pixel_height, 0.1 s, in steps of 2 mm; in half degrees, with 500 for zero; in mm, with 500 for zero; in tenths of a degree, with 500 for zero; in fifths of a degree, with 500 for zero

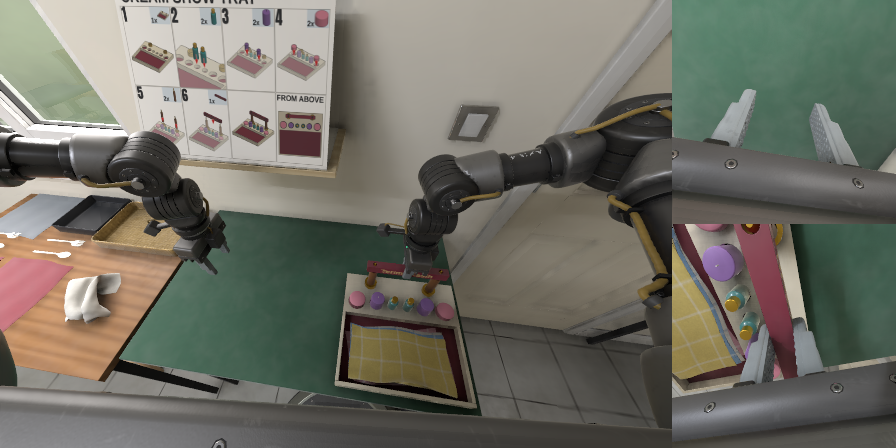R 189 531 303, 0 100 0, 13 0 99, 19. L -302 492 312, 0 100 0, 15 0 99, 55. Base. Head 3 49. Camera 1444, 0 75 66, 100 0 0

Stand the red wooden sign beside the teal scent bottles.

R406269456500500500481 L217259476
